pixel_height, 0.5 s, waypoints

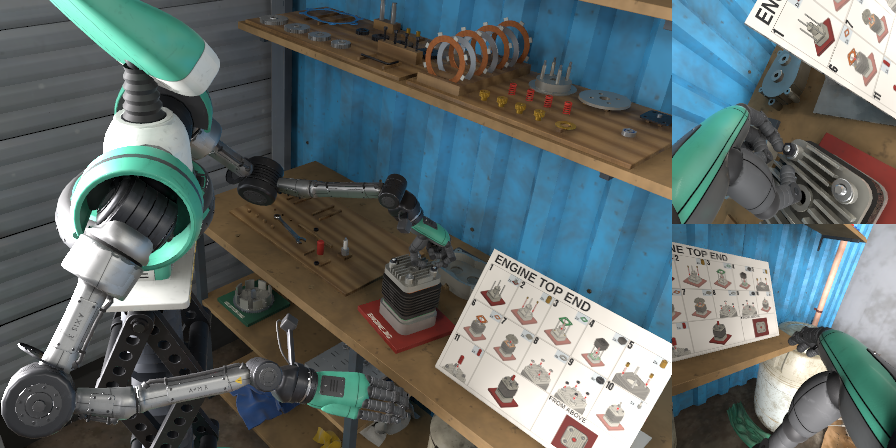R 99 873 823, 47 81 35, 88 -39 -27, 96, tips 15 -21 118, 21 115 119, 4 116 120, -12 116 116, -28 111 97. L 261 871 1245, 0 100 2, -100 0 0, 9, tips 18 -30 107, 18 -64 108, 7 -44 74, -10 -40 66, -22 -39 60. Base. Camera 1038, 2 52 85, 100 -5 0

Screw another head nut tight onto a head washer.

R367400165500500499499t500500500i500499500m500500499r500500500l500502499 L427267166499501499499t500500500i500500500m500501499r500500499l500500500
